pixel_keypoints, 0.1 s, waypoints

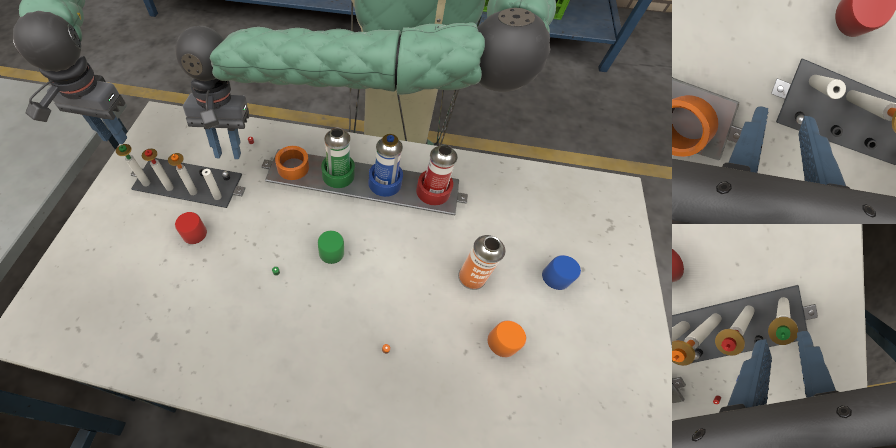R -451 -179 830, 3 53 85, -97 -19 15, 26. L -228 -152 863, 1 68 73, -100 -6 7, 30. Base. Camera 764, -3 -53 -85

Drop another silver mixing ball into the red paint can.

R245297503288370503268365503 L372317528374391524397393524 B500500500
